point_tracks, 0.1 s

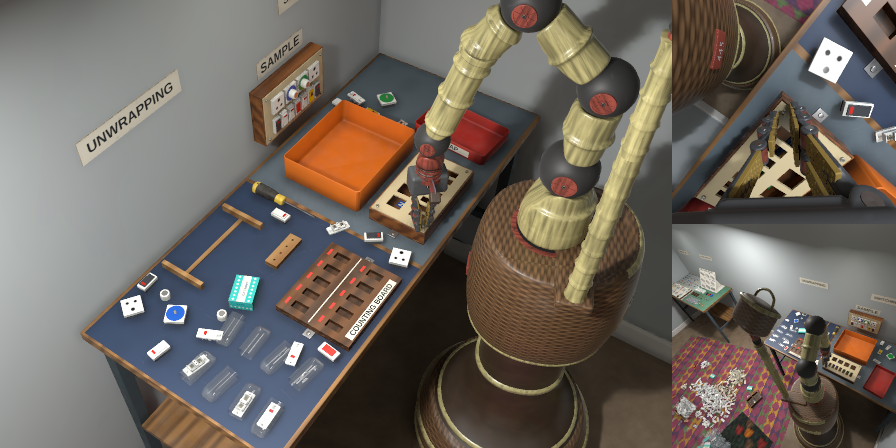R 220 -9 1889, 0 66 75, -99 12 -11, 15. Base. Camera 1474, 0 -66 -75
0: (425.4, 186.6, 1.799)
1: (428.0, 218.5, 1.891)
2: (414.4, 220.2, 1.887)
base: (0.000, 0.000, 0.000)

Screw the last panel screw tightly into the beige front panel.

0: (424.5, 187.1, 1.797)
1: (425.3, 216.5, 1.895)
2: (415.3, 223.2, 1.880)
